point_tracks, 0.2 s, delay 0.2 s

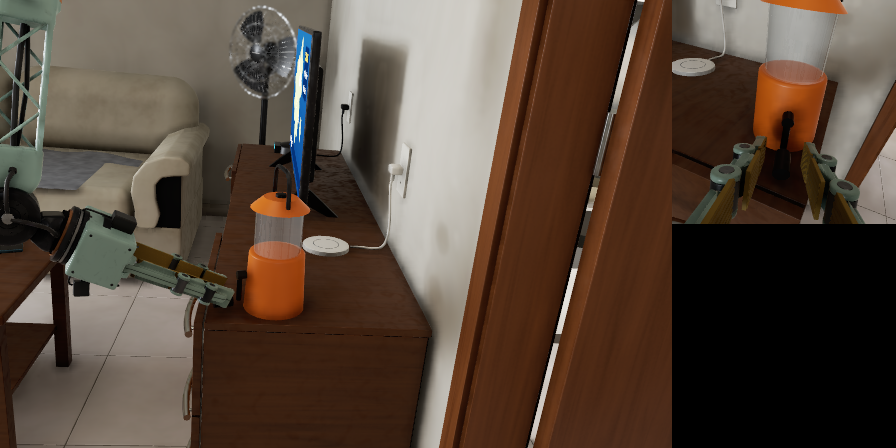R -212 111 1033, 79 37 48, 37 33 -87, 46. Camera 505, 10 -94 -32
0: (148.1, 263.0, 0.974)
1: (209.5, 278.6, 1.061)
2: (217.0, 294.7, 1.004)

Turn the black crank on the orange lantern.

0: (161.1, 268.2, 0.985)
1: (220.2, 283.4, 1.073)
2: (228.6, 299.6, 1.016)
